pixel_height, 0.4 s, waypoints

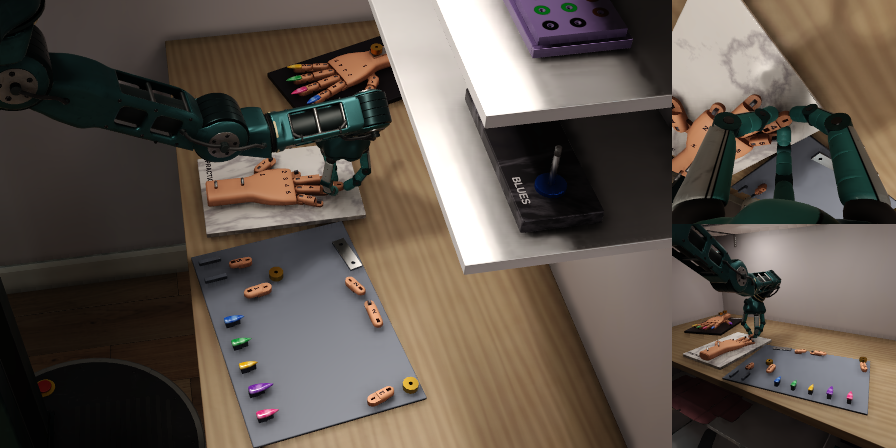R 11 1346 1411, -7 100 1, 50 4 -87, 17, tips 0 -17 152, 15 8 152, -15 9 152. Base. Camera 1389, 0 72 70, 100 0 0

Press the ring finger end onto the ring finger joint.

R337183040501502502485t500507497i493495497m507493496 B500500500
